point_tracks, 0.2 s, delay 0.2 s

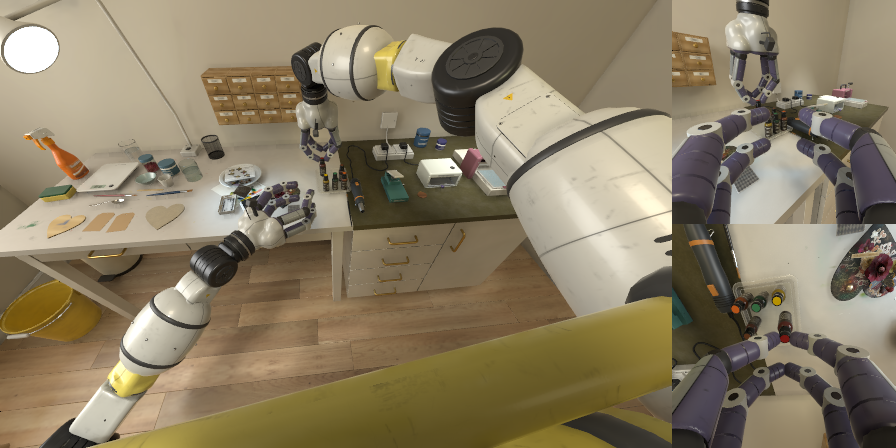R -56 -304 947, 5 47 88, -100 2 5, 12, tips 30 -17 234, 29 21 234, -29 10 233, -29 -9 234. L -118 -92 766, 58 -59 56, 81 43 -39, 46, tips 30 36 234, 29 -35 235, -29 -36 234, -29 36 235. Camera 632, 0 -68 -73
0: (318.4, 126.9, 0.841)
1: (325.5, 150.9, 0.946)
2: (317.9, 151.2, 0.948)
3: (0.030, -0.017, 0.234)
4: (0.029, 0.021, 0.234)
5: (-0.029, 0.010, 0.233)
6: (-0.029, -0.009, 0.234)
10: (274.8, 216.3, 0.699)
11: (307.8, 199.8, 0.753)
12: (293.3, 192.5, 0.779)
13: (0.030, 0.036, 0.234)
14: (0.029, -0.035, 0.235)
15: (-0.029, -0.036, 0.234)
16: (-0.029, 0.036, 0.235)

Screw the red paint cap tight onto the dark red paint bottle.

0: (318.5, 133.0, 0.858)
1: (324.3, 155.6, 0.964)
2: (319.7, 155.8, 0.965)
3: (0.030, 0.003, 0.225)
4: (0.026, -0.008, 0.221)
5: (-0.029, -0.019, 0.218)
6: (-0.029, 0.022, 0.217)
10: (269.7, 220.1, 0.688)
11: (303.7, 203.2, 0.742)
12: (289.3, 195.6, 0.768)
14: (0.029, -0.036, 0.235)
15: (-0.029, -0.035, 0.234)
